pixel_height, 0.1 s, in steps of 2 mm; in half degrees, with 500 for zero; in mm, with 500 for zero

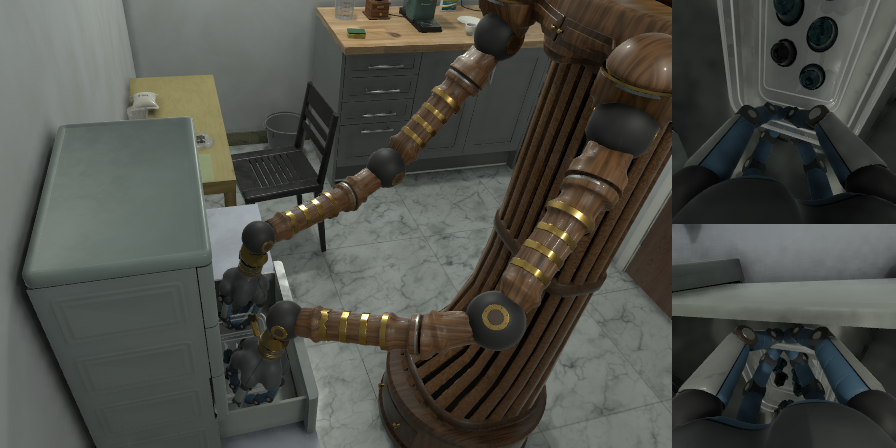R -192 1113 909, -23 96 -13, 82 12 -56, 5, tips 0 -13 179, 12 -1 178, -1 12 179, -13 0 178. L -138 1112 694, -34 94 -2, 37 16 91, 3, tips 0 9 178, 11 -1 179, -2 -14 178, -16 -1 177. Camera 1909, 5 64 77, 100 -7 0

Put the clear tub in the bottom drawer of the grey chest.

R233321397500500501495t500510494i487505492m504487493r514495492 L242392398500500500497t500490494i484501491m505514492r510505494
